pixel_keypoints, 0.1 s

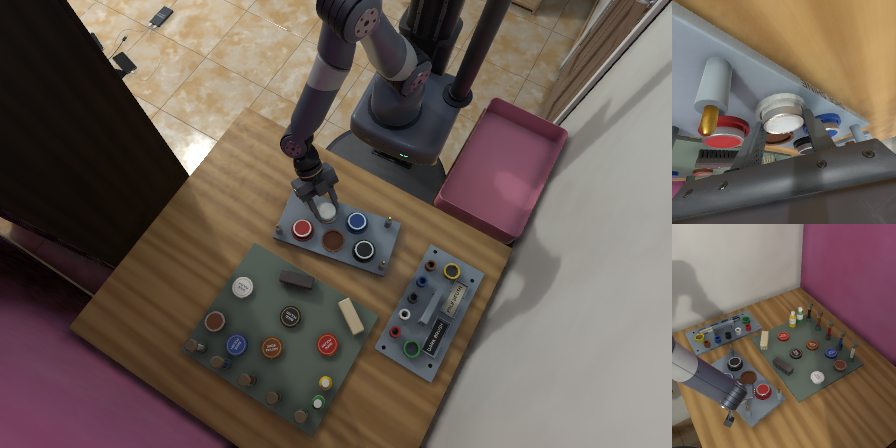R -26 -39 1157, 30 72 62, 83 -52 21, 49. Base. Camera 1116, 1 -34 -94

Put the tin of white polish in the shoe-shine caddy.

R475425500476490499503465502 B500500500
